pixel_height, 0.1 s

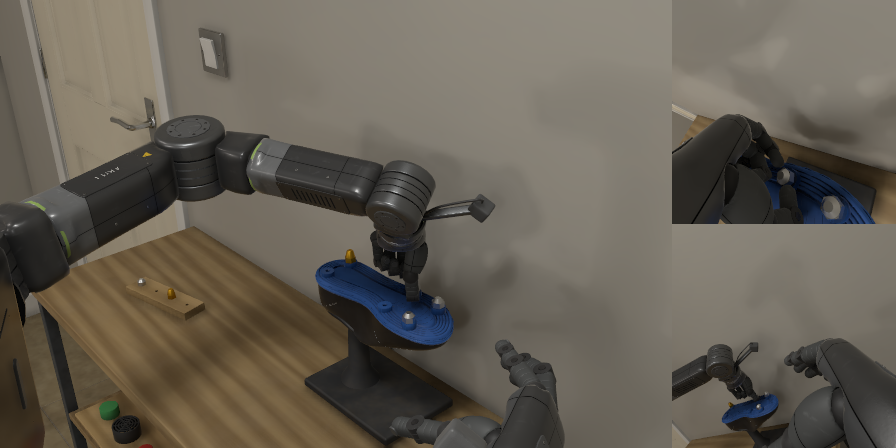R 82 429 560, -44 22 87, 84 -25 48, 96, tips 15 -12 123, 21 106 124, 4 106 125, -13 107 122, -28 104 102. L 78 581 991, 0 100 0, -5 0 -100, 11, tips 17 -29 107, 17 -65 108, 6 -44 74, -10 -40 66, -21 -39 60. Base. Camera 785, -2 43 90, 100 6 0

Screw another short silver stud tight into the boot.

R457389356500500500500 L411291204500501500496t501496499i501504499m500500500r500500499l500499499 B500500500
